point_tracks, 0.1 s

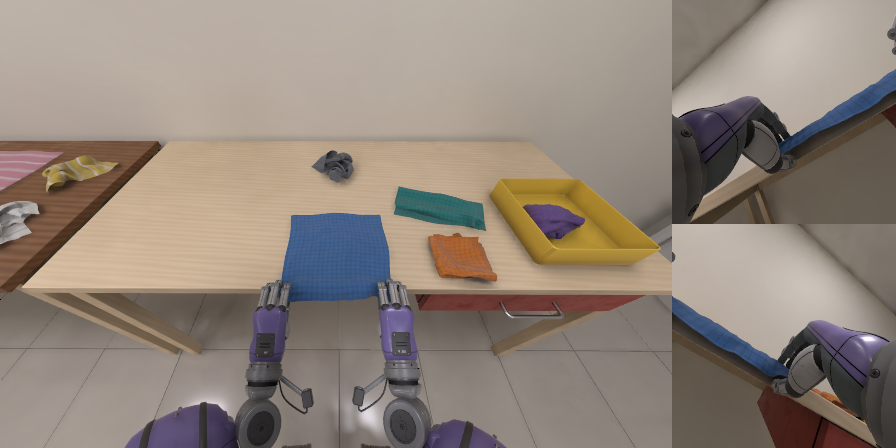R 107 160 515, 0 -39 92, 0 -92 -39, 26, tips 15 26 124, 21 67 125, 4 67 125, -13 67 121. L -116 163 516, 0 -39 92, 0 92 39, 27, tips 15 -26 124, 21 -67 126, 4 -68 125, -13 -67 122. Base. Head 0 48. Camera 1291, 0 -67 -74
0: (393.8, 337.4, 0.405)
1: (380.6, 300.2, 0.525)
2: (382.3, 284.3, 0.506)
3: (0.015, 0.026, 0.124)
4: (0.021, 0.067, 0.125)
5: (0.004, 0.067, 0.125)
6: (-0.013, 0.067, 0.121)
10: (270.6, 338.7, 0.405)
11: (285.5, 301.8, 0.525)
12: (283.8, 285.5, 0.507)
13: (0.015, -0.026, 0.124)
14: (0.021, -0.067, 0.126)
15: (0.004, -0.068, 0.125)
16: (-0.013, -0.067, 0.122)
base: (0.000, 0.000, 0.000)
head: (0.002, 0.837)

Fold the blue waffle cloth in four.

0: (394.3, 338.2, 0.402)
1: (380.9, 300.2, 0.521)
2: (382.5, 285.3, 0.504)
3: (0.015, 0.027, 0.124)
4: (0.021, 0.065, 0.125)
5: (0.004, 0.065, 0.125)
6: (-0.013, 0.065, 0.121)
10: (270.2, 338.9, 0.402)
11: (285.1, 300.8, 0.521)
12: (283.6, 286.3, 0.505)
13: (0.015, -0.028, 0.124)
14: (0.021, -0.064, 0.125)
15: (0.004, -0.065, 0.125)
16: (-0.013, -0.065, 0.122)
